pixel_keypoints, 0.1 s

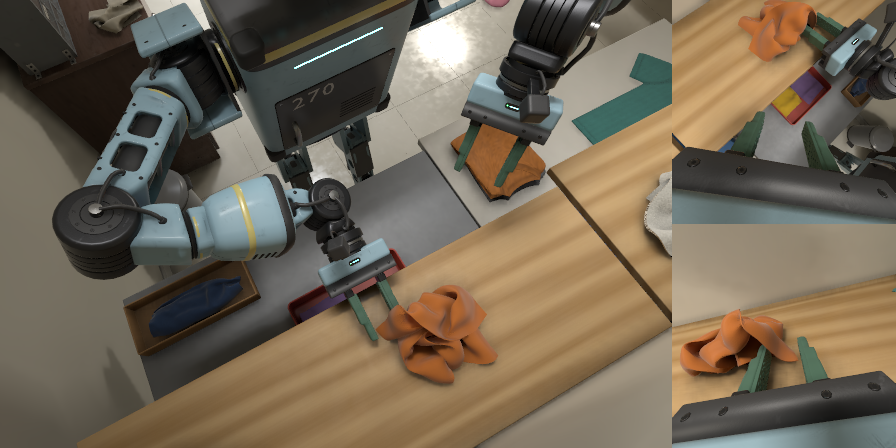R 75 155 633, 45 88 -12, -89 44 -13, 36. L 210 -79 601, -18 74 65, -89 -41 21, 50. Base. Camera 1045, -6 -37 -93

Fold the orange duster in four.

R513548499 L681301500 B500500500
